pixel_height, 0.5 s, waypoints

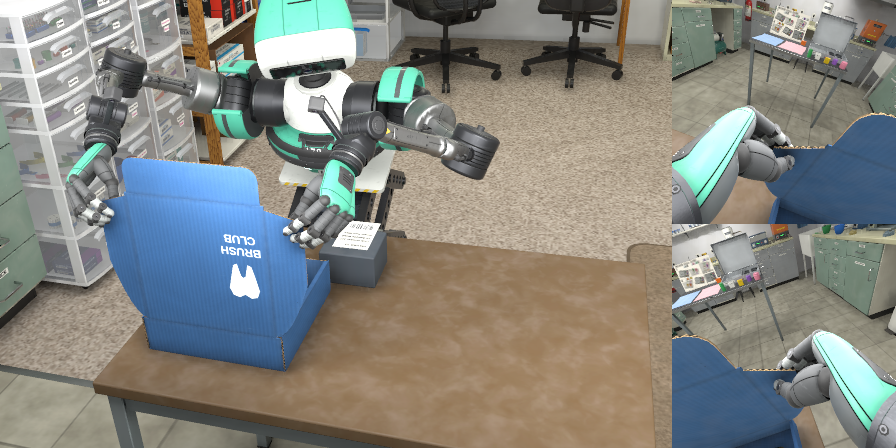R -429 636 1212, 52 64 -57, -74 1 -67, 0, tips 14 38 124, 21 51 125, 3 55 125, -13 61 122, -27 50 109. L -105 632 1112, -74 64 -21, -26 1 96, 0, tips 14 -38 124, 21 -51 125, 4 -55 126, -13 -60 122, -28 -51 109. Base. Camera 926, -3 49 87, 100 5 0

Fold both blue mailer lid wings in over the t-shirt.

R119208289501523500500t504508498i500497499m501496499r501496498 L286225293501478500499t504491497i500503499m499504498r501506498l500500500 B500500500
